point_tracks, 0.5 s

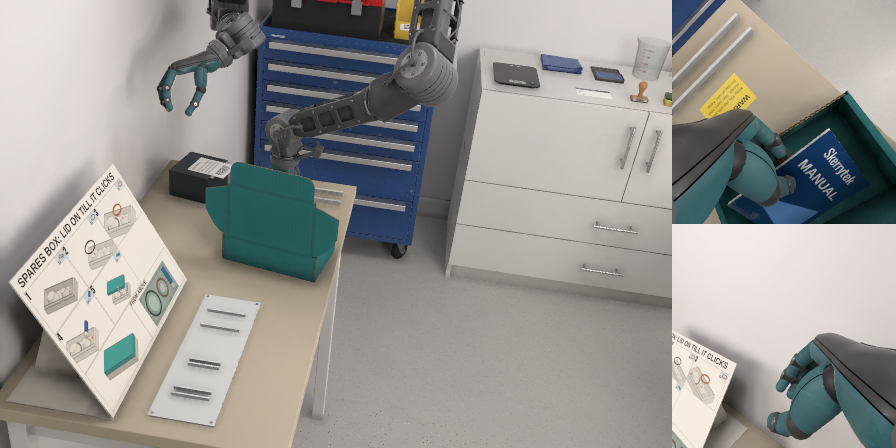R -336 -252 1682, -21 98 -2, -93 -20 -30, 26, tips 15 27 125, 21 67 125, 4 67 125, -13 68 121. L -122 -4 1799, -24 97 -11, -16 -15 -98, 1, tips 16 -41 123, 24 -57 125, 7 -56 125, -10 -43 56. Base. Camera 1017, 9 -85 -52
0: (190.4, 51.9, 1.685)
1: (189.1, 108.8, 1.689)
2: (168.1, 103.5, 1.675)
3: (0.015, 0.027, 0.125)
4: (0.021, 0.067, 0.125)
5: (0.004, 0.067, 0.125)
6: (-0.013, 0.068, 0.121)
10: (294.4, 171.3, 1.812)
11: (280.8, 220.6, 1.789)
12: (282.9, 222.0, 1.810)
13: (0.016, -0.041, 0.123)
14: (0.024, -0.057, 0.125)
15: (0.007, -0.056, 0.125)
16: (-0.010, -0.043, 0.056)
base: (0.000, 0.000, 0.000)

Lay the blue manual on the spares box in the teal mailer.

0: (190.4, 51.9, 1.685)
1: (189.3, 108.8, 1.689)
2: (168.1, 103.5, 1.675)
6: (-0.013, 0.067, 0.122)
10: (294.6, 170.9, 1.810)
11: (281.4, 220.7, 1.791)
12: (284.0, 221.8, 1.815)
13: (0.016, -0.040, 0.123)
14: (0.024, -0.059, 0.125)
15: (0.007, -0.060, 0.125)
